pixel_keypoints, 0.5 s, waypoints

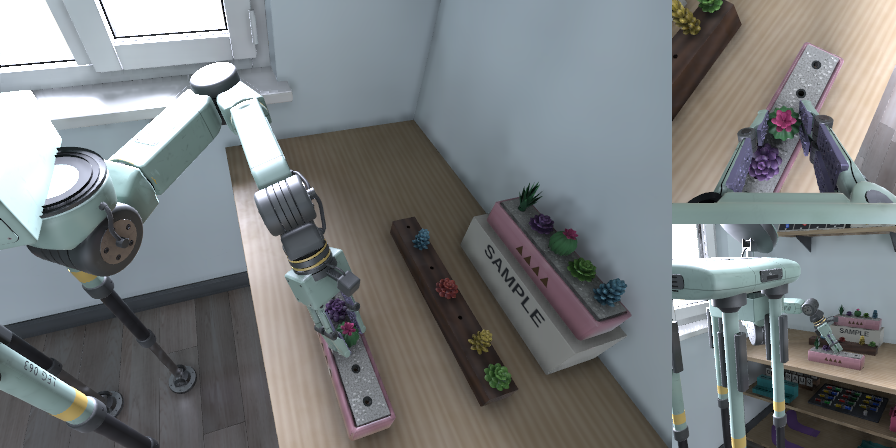R 19 181 607, 36 84 40, -69 53 -49, 38. Base. Camera 1423, 4 -66 -75

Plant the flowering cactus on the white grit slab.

R484575498524640505495682493 B499500500
